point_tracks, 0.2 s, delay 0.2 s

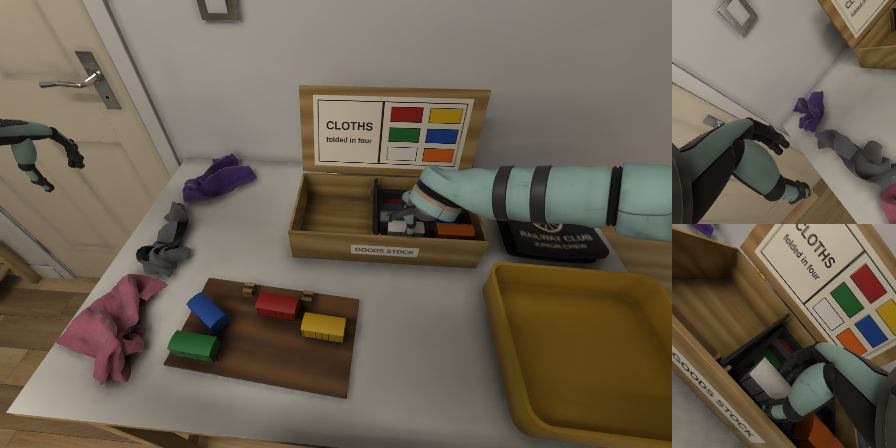R 149 4 660, 2 69 72, 3 -72 69, 35, tips 13 15 105, 18 63 105, 3 63 106. L -461 -86 527, 1 69 73, -16 72 -68, 50, tips 13 -8 105, 18 -70 106, 4 -70 105. Base. Head 5 38. Camera 563, -1 -68 -73
0: (415.4, 180.2, 0.573)
1: (407.4, 234.8, 0.642)
2: (404.3, 215.8, 0.679)
3: (0.013, 0.015, 0.105)
4: (0.018, 0.063, 0.105)
5: (0.003, 0.063, 0.106)
10: (5.5, 103.3, 0.440)
11: (44.8, 185.4, 0.503)
12: (75.9, 160.0, 0.550)
13: (0.013, -0.008, 0.105)
14: (0.018, -0.070, 0.106)
15: (0.004, -0.070, 0.105)
base: (0.000, 0.000, 0.000)
head: (0.088, 0.664)

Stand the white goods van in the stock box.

0: (415.6, 179.0, 0.572)
1: (407.7, 234.2, 0.639)
2: (404.4, 214.6, 0.678)
3: (0.014, 0.015, 0.105)
5: (0.003, 0.064, 0.106)
10: (5.5, 103.3, 0.440)
11: (44.7, 185.4, 0.503)
12: (75.8, 160.0, 0.550)
